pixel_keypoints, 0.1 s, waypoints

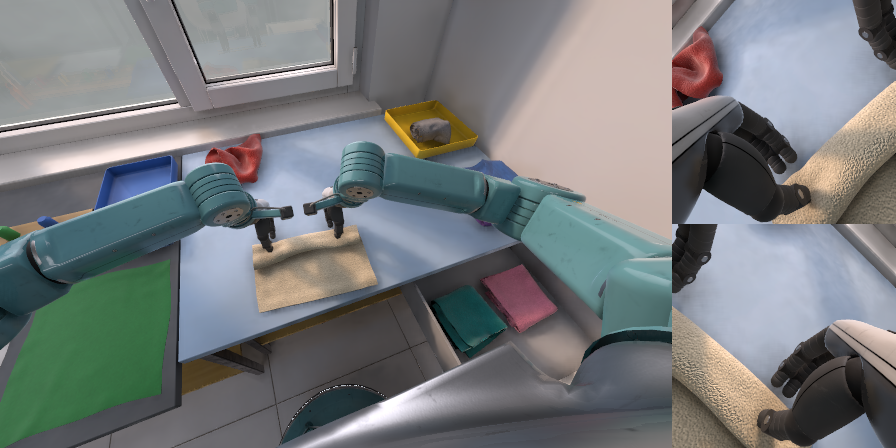R -2 9 566, 1 76 65, -28 -62 73, 25, tips 15 27 124, 21 67 125, 4 67 125. L -150 37 546, 9 75 66, 18 63 -75, 24, tips 15 -27 124, 21 -67 125, 4 -66 126. Base. Head -20 54. Camera 1203, 0 -58 -81

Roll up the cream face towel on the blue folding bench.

R498441500501516503494495509t500500500i500501501m500500500 L417462499434537502434513509t500501500i500500500m500500499 B500500500 E503498
